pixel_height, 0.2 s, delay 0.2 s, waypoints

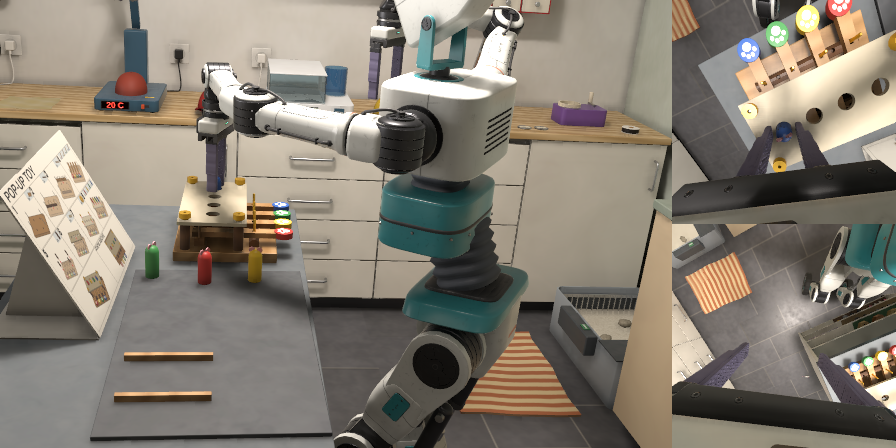R 152 382 2066, 0 100 0, -46 0 -89, 128. L -250 586 1816, 0 100 0, -18 0 -98, 42. Base. Camera 693, 2 35 94, 100 -7 0

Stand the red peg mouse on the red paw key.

R383089312 L215167147500499500500 B500500500
